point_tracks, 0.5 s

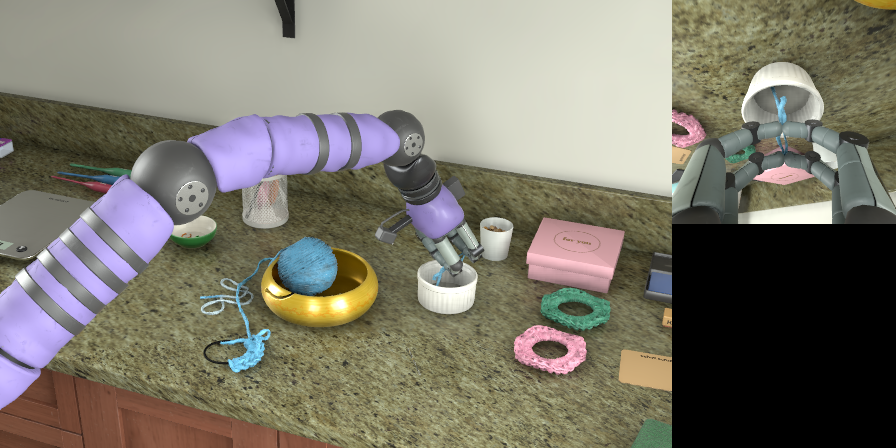R 184 55 1470, 41 68 61, -42 -45 79, 0, tips 18 -8 131, 18 6 131, -18 7 131, -18 -7 131. Camera 790, 0 -89 -46
0: (429.4, 204.4, 1.397)
1: (460.6, 262.7, 1.462)
2: (453.7, 256.4, 1.478)
3: (0.018, -0.008, 0.131)
4: (0.018, 0.006, 0.131)
5: (-0.018, 0.007, 0.131)
6: (-0.018, -0.007, 0.131)

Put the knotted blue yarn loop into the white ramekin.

0: (425.5, 210.5, 1.399)
1: (457.0, 268.5, 1.464)
2: (449.9, 262.0, 1.480)
3: (0.018, 0.000, 0.126)
4: (0.018, -0.005, 0.124)
5: (-0.018, -0.005, 0.124)
6: (-0.018, 0.005, 0.124)
